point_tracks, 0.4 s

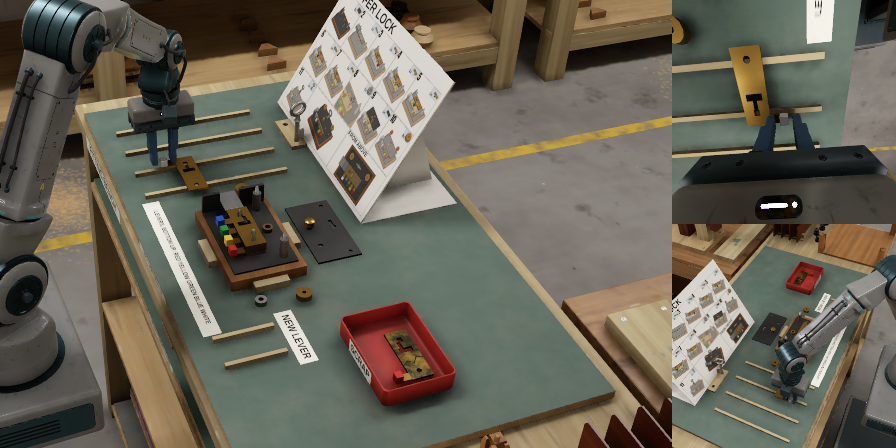R -318 -125 2061, -6 79 61, -92 20 -34, 24. Base. Camera 2104, 6 -79 -61
0: (159.7, 99.0, 1.988)
1: (173.8, 152.9, 2.069)
2: (150.5, 157.1, 2.054)
base: (0.000, 0.000, 0.000)

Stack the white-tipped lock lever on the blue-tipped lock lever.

0: (159.2, 99.1, 1.987)
1: (167.5, 153.9, 2.064)
2: (156.8, 155.9, 2.058)
